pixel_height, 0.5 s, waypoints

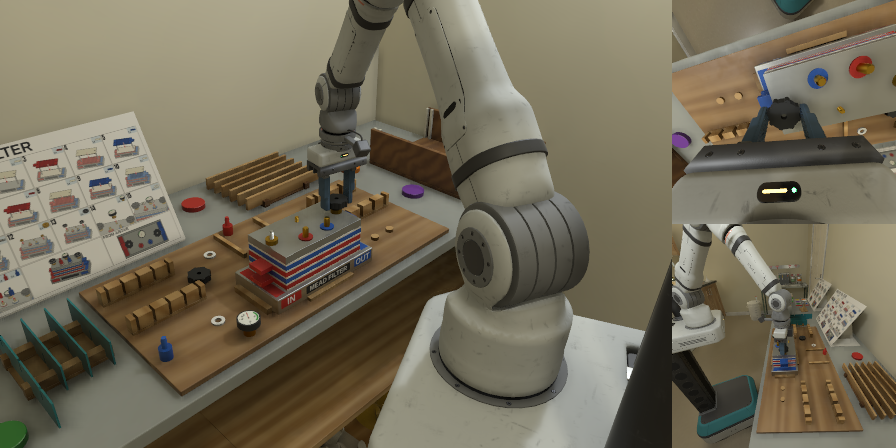R 8 553 1043, 0 100 0, -82 0 -58, 45. Base. Camera 703, 1 50 86, 100 -1 0

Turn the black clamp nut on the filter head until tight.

R335199150500439500510
